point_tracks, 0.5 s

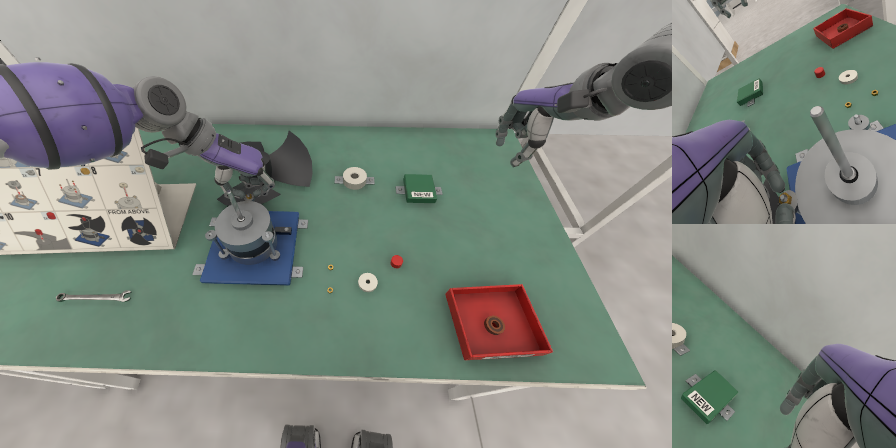R 304 -132 499, 0 57 82, -15 -81 57, 22, tips 15 21 124, 15 73 126, 7 43 74, -10 40 66. L -177 -55 586, -5 63 78, -98 11 -16, 5, tips 18 -32 106, 18 -62 108, 6 -43 74, -10 -41 66. Base. Head 4 55. Camera 537, 0 -57 -82
0: (550.5, 80.8, 0.401)
1: (514.3, 156.1, 0.487)
2: (502.3, 140.1, 0.511)
3: (0.015, 0.021, 0.124)
4: (0.015, 0.073, 0.126)
5: (0.007, 0.043, 0.074)
6: (-0.010, 0.040, 0.066)
10: (236.3, 147.6, 0.492)
11: (242.6, 196.8, 0.584)
12: (255.3, 195.6, 0.588)
13: (0.018, -0.032, 0.106)
14: (0.018, -0.062, 0.108)
15: (0.006, -0.043, 0.074)
16: (-0.010, -0.041, 0.066)
base: (0.000, 0.000, 0.000)
head: (0.075, 0.962)

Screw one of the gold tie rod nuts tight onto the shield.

0: (550.5, 80.8, 0.401)
1: (514.4, 156.1, 0.488)
2: (502.4, 140.1, 0.512)
4: (0.015, 0.072, 0.126)
5: (0.007, 0.044, 0.073)
10: (231.2, 146.7, 0.491)
11: (243.2, 199.3, 0.578)
12: (252.8, 192.6, 0.590)
